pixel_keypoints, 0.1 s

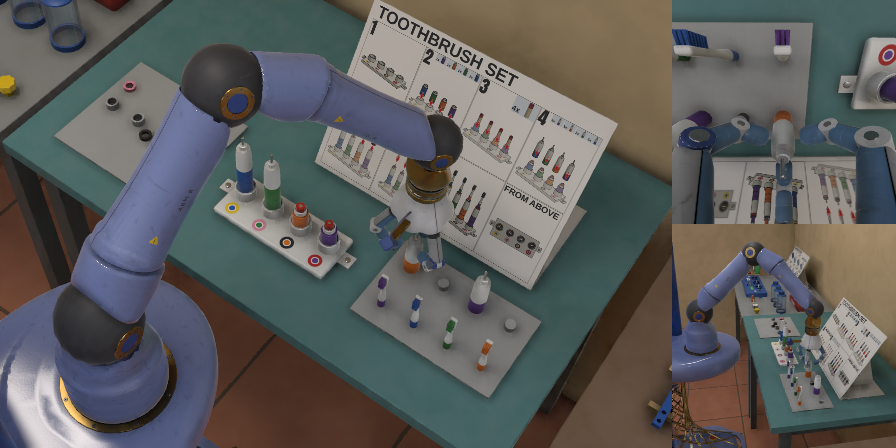R 121 34 1530, -4 57 82, -41 -76 50, 36, tips 0 -26 132, 23 13 132, -22 13 132. Base. Camera 2186, 4 -57 -82

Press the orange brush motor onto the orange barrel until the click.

R584475510582559511569523508t500504500i497498500m503497500 B500500500
